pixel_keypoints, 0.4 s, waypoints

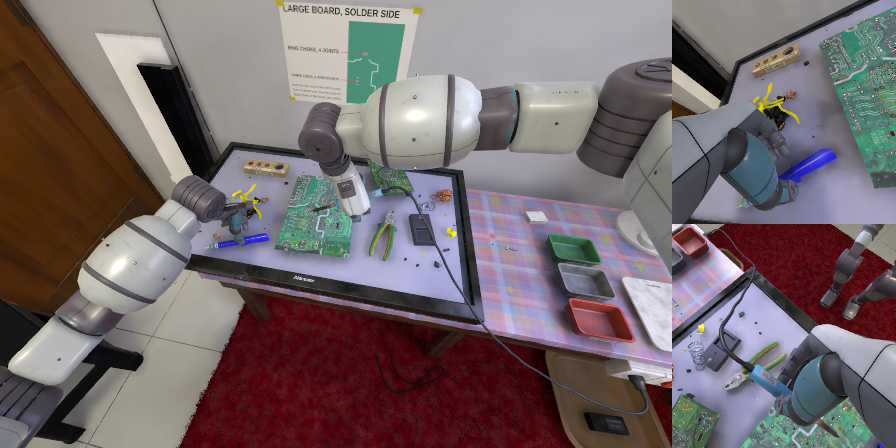R 63 -70 712, 18 -4 98, 21 98 0, 13, tips 19 42 153, 29 75 154, 5 76 155. L -293 27 826, 4 73 68, 20 66 -72, 38, tips 21 -29 153, 30 -87 155, 5 -88 154. Base. Head 0 52. Camera 1315, 0 -62 -78

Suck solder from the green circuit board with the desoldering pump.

R517455500521453500523464500t501529488i500481493m501490496 L396474522407528521408509520t500499500i500500500 B500500500
